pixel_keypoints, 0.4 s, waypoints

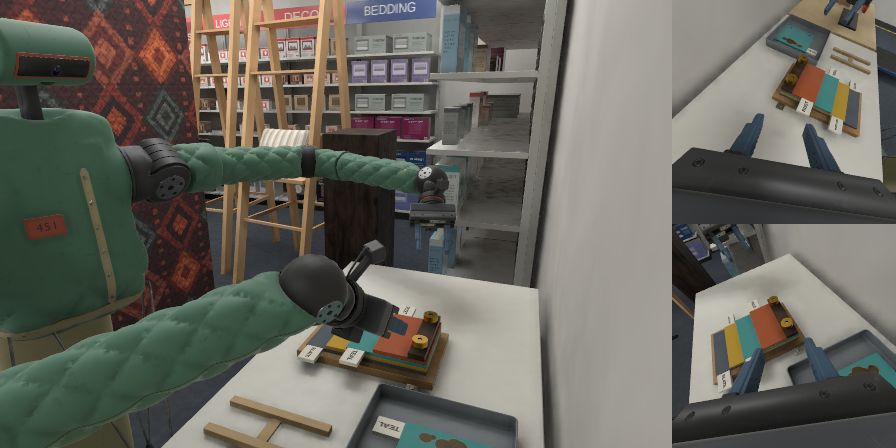R 77 158 702, 51 37 78, 78 18 -60, 55. L 235 58 1048, -10 83 -55, -99 -3 14, 55. Camera 530, -1 -95 -30

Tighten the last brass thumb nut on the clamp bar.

done
